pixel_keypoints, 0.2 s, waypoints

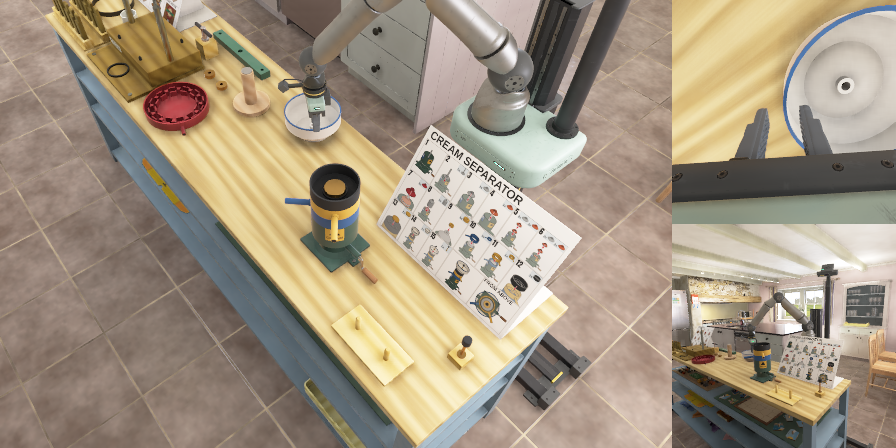R -61 -302 1659, 0 60 80, -15 -79 60, 31. Base. Camera 2049, 0 -60 -80

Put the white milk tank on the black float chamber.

R478302501480358501478340501 B500501500
